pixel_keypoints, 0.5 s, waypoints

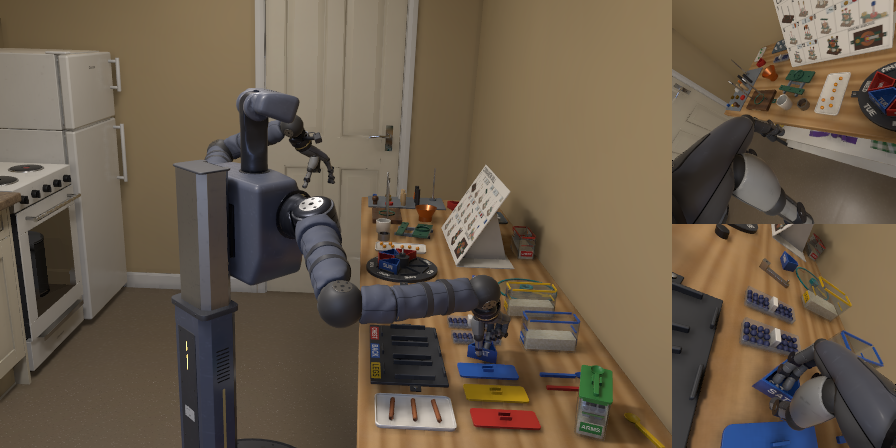R 345 294 1497, -1 94 34, 46 -30 84, 15, tips 15 32 124, 24 62 126, 7 62 125, -10 40 66, -21 39 59. L -58 -139 2108, -3 96 29, -72 18 -67, 96, tips 15 12 123, 23 -106 124, 6 -106 125, -10 -40 66, -21 -39 60. Base. Camera 744, 3 -96 -29

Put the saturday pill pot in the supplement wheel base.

R648616500642686504644680496t500508500i500489500m500490500r500500500l500500500 L482384500t500500500i499500500m500500500r500500500l500500500 B500500500
